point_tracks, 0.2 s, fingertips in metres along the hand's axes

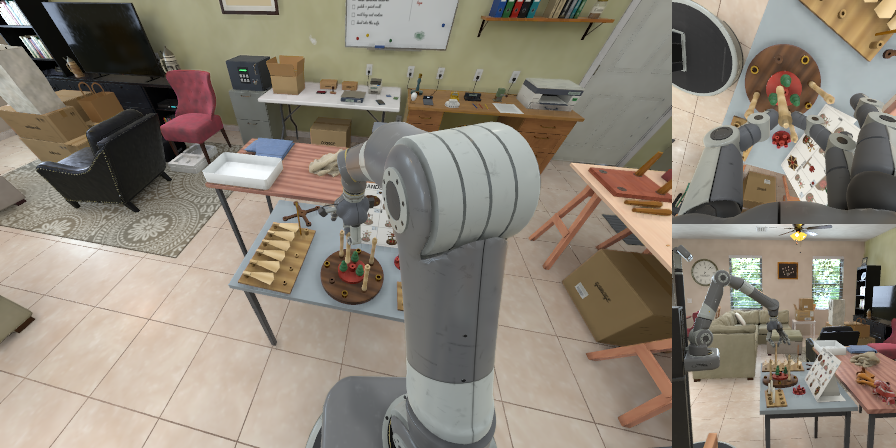R 45 38 797, -2 66 75, -25 -73 64, 12, tips 0 -18 175, 30 95 176, 0 18 177, -30 95 176. Base. Head 1 44. Camera 863, 0 -72 -70
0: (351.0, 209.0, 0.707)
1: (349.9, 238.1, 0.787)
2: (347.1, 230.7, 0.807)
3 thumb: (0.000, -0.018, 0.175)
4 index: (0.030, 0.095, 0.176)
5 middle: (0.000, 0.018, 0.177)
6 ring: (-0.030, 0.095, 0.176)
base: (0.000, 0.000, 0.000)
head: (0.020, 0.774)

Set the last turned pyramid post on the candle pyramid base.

0: (337.0, 217.8, 0.715)
1: (336.7, 244.3, 0.798)
2: (335.3, 239.6, 0.811)
3 thumb: (0.000, 0.005, 0.164)
4 index: (0.030, 0.094, 0.176)
5 middle: (0.000, -0.018, 0.158)
6 ring: (-0.030, 0.094, 0.176)
